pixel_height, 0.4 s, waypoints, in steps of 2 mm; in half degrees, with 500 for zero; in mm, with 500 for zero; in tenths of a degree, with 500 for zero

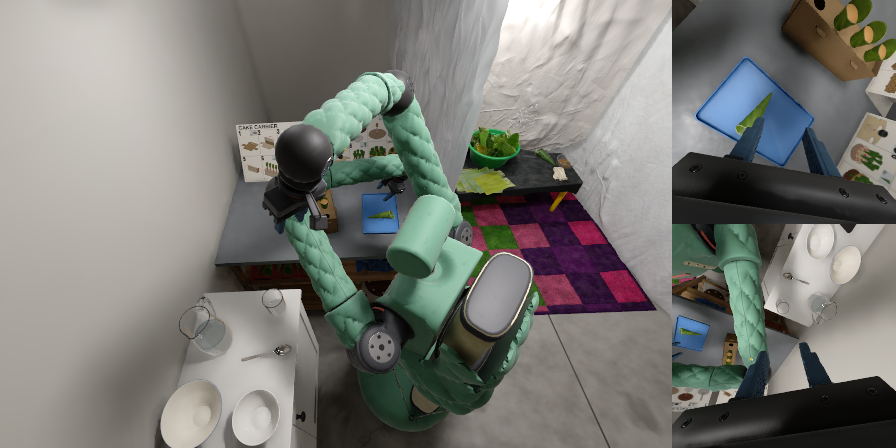R -136 490 405, -31 94 14, -72 -14 -68, 42. L 131 971 940, -42 89 16, -38 -33 86, 53. Base. Camera 1952, -6 78 62, 100 8 0

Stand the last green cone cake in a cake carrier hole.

R289220731500500500500 L388202462465539510500 B500500500
